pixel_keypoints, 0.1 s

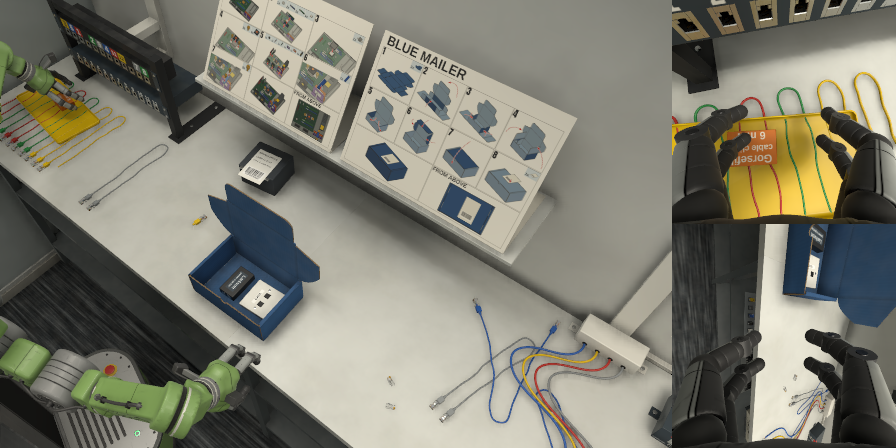R -193 306 1200, 29 -1 96, 35 -93 -11, 48, tips 18 -32 147, 18 32 147, -18 32 146, -18 -32 147. L -858 -418 1875, 44 24 87, 60 63 -48, 81, tips 18 49 147, 18 -49 146, -18 -48 146, -18 48 146. Base. Camera 2168, 0 -59 -81

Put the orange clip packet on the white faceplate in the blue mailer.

R378742500401741500412696500i500500500m500500500r500501500 L196277510235313512221290510t500500500i500500500m500500500r500500500 B500500500
